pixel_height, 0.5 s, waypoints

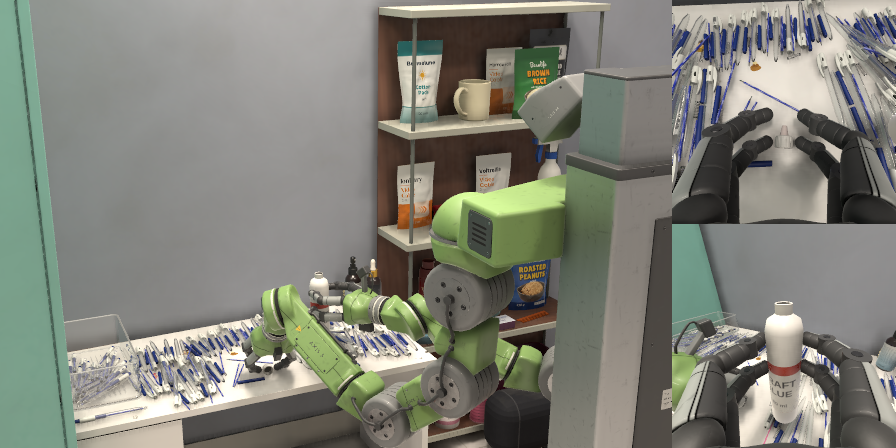R -36 707 1756, -76 9 64, 64 -1 77, 34, tips 19 -24 146, 18 26 146, -18 25 146, -18 -24 146. L -160 837 1722, -20 75 63, 95 0 31, 26, tips 18 22 146, 18 -20 146, -18 -21 146, -18 22 146. Camera 867, 0 29 96, 100 1 0

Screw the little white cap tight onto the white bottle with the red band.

R321297160500500500485t500534484i499452472m499453472r499545474 L265359027477500492504t500501501i500498501m500499500r500502500
